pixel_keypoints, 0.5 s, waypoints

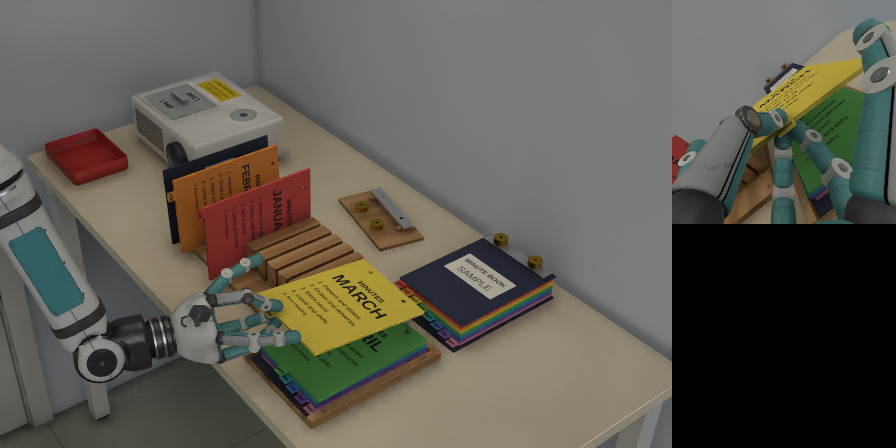R -91 128 1376, 94 -19 29, -2 81 59, 1, tips 0 -8 147, 89 -29 145, 5 7 146, -6 7 147, -88 -29 145. Base. Camera 1756, 1 -82 -57

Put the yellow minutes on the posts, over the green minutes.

R361678506439632501441665507t500527479i500500500m487479483r516477479l500500500 B500500500
